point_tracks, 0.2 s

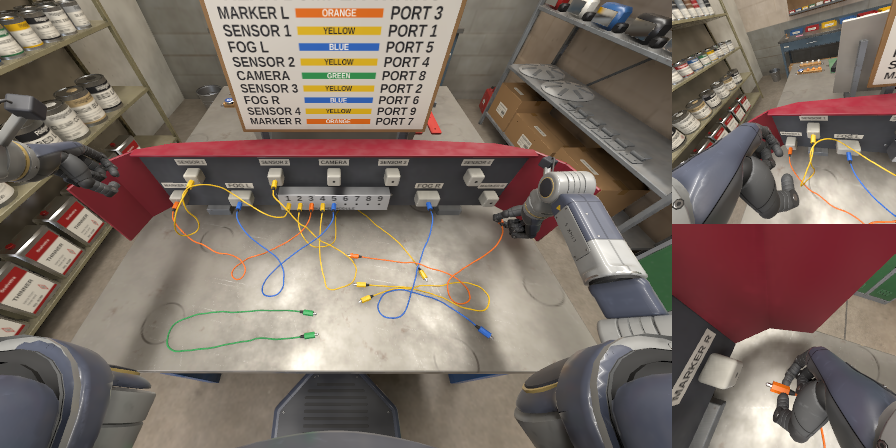R 490 -2 713, -43 21 88, 86 39 33, 3, tips 17 34 107, 18 57 109, 7 45 62, -10 43 55, -22 42 50. L -446 -84 485, 32 42 85, 50 68 -53, 15, tips 18 -26 106, 17 -69 107, 6 -44 74, -10 -41 66, -22 -40 59. Base. Head 0 52. Camera 1435, 0 -61 -79
0: (544.1, 212.4, 0.607)
1: (493.9, 220.8, 0.709)
2: (498.6, 223.7, 0.717)
3: (0.017, 0.034, 0.107)
4: (0.018, 0.057, 0.109)
5: (0.007, 0.045, 0.062)
6: (-0.010, 0.043, 0.055)
7: (-0.022, 0.042, 0.050)
10: (37.7, 140.6, 0.383)
11: (119.0, 187.4, 0.476)
12: (118.8, 177.3, 0.494)
13: (0.018, -0.026, 0.106)
14: (0.017, -0.069, 0.107)
15: (0.006, -0.044, 0.074)
16: (-0.010, -0.041, 0.066)
17: (-0.022, -0.040, 0.059)
base: (0.000, 0.000, 0.000)
head: (-0.002, 0.908)

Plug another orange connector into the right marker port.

0: (540.1, 206.5, 0.620)
1: (491.5, 215.8, 0.722)
2: (495.6, 218.4, 0.728)
3: (0.018, 0.043, 0.102)
4: (0.020, 0.046, 0.102)
6: (-0.010, 0.044, 0.055)
7: (-0.021, 0.041, 0.051)
10: (38.0, 140.6, 0.384)
11: (119.2, 187.4, 0.476)
12: (118.9, 177.3, 0.495)
14: (0.017, -0.069, 0.108)
17: (-0.021, -0.040, 0.059)
head: (-0.005, 0.907)
